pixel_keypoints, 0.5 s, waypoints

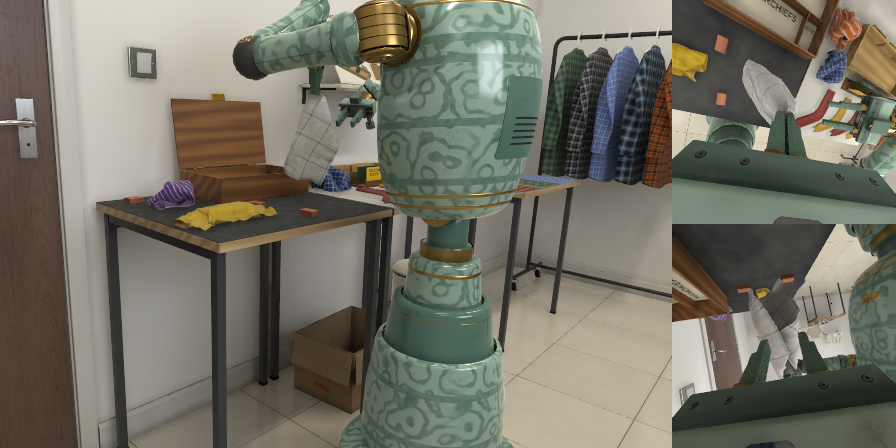R 31 -316 1629, -41 62 -67, 90 14 -42, 40. L -59 -380 1478, 0 85 53, 53 -45 72, 2. Base. Camera 1094, 4 -97 -22

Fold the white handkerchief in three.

R520335492494359495508360493 L478223497482287499475291495 B500499500
